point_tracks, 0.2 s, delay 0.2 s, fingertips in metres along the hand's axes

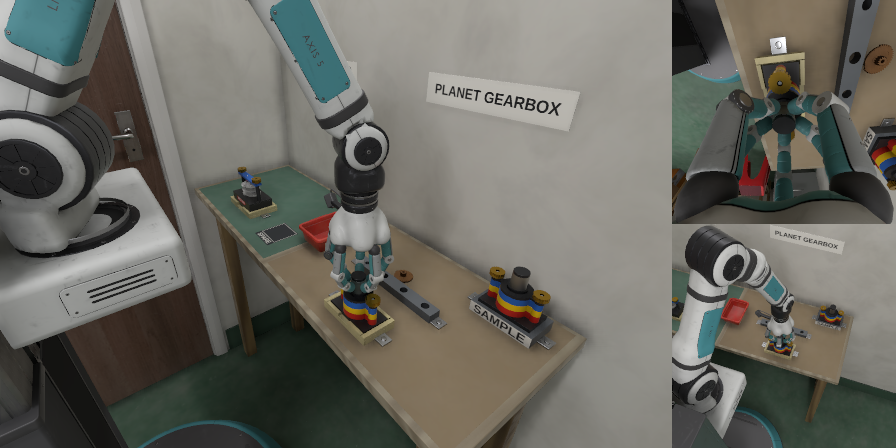R 41 99 659, 2 87 50, 91 20 -38, 27, tips 0 -21 145, 20 -6 145, 12 17 146, -12 18 145, -21 -7 145. Base. Camera 511, -2 -86 -50
0: (358.1, 220.2, 0.599)
1: (345.6, 274.5, 0.668)
2: (369.6, 281.0, 0.650)
3 thumb: (0.000, -0.021, 0.145)
4 index: (0.020, -0.006, 0.145)
5 middle: (0.012, 0.017, 0.146)
6 ring: (-0.012, 0.018, 0.145)
7 little: (-0.021, -0.007, 0.145)
base: (0.000, 0.000, 0.000)

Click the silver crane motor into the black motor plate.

0: (358.5, 214.4, 0.593)
1: (341.6, 268.7, 0.665)
2: (374.8, 277.5, 0.641)
3 thumb: (0.000, -0.032, 0.145)
4 index: (0.030, -0.010, 0.145)
5 middle: (0.019, 0.026, 0.146)
6 ring: (-0.019, 0.026, 0.146)
7 little: (-0.030, -0.010, 0.146)
